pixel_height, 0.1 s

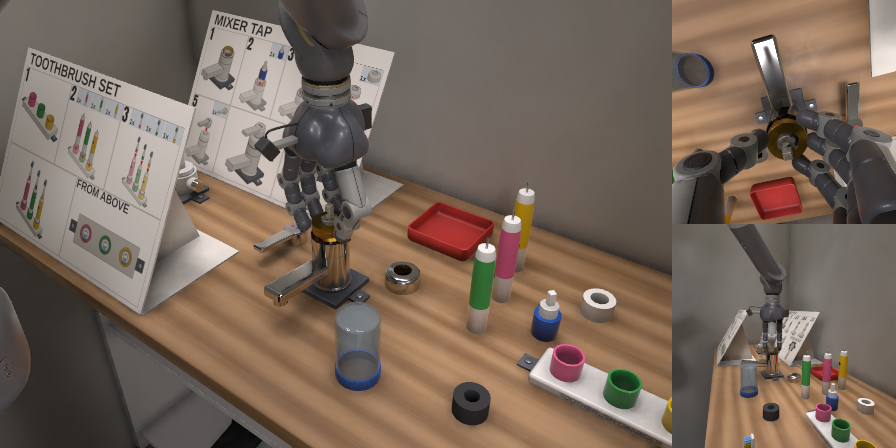R -19 494 743, 0 100 0, -56 0 83, 43, tips 0 -30 175, 30 22 176, 0 36 178, -30 22 176. Base. Camera 616, -1 56 83, 100 2 0

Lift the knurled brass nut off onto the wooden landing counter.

R331216123500449500485t500512496i500501500m500483496r500500500
